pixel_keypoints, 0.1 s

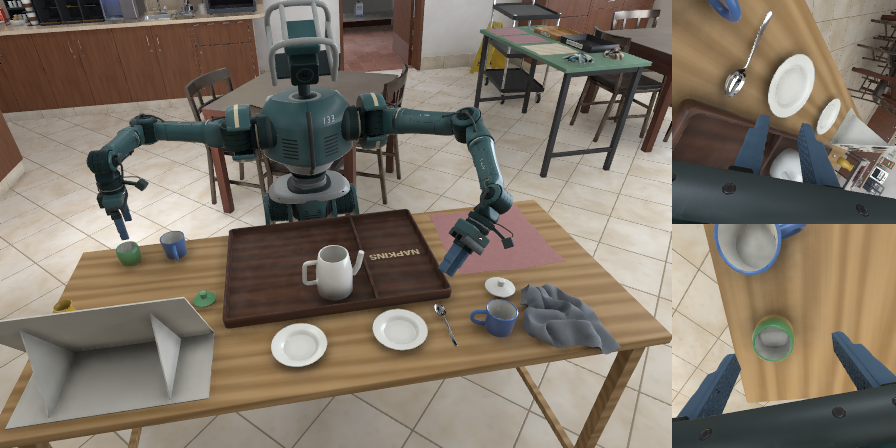R -618 7 1326, 4 84 55, 29 51 -81, 94. L 278 112 1122, -56 83 8, -61 -34 -72, 30. Base. Camera 863, -4 -83 -56

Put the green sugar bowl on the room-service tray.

R275457512290493514285525508 L637506500 B500500500
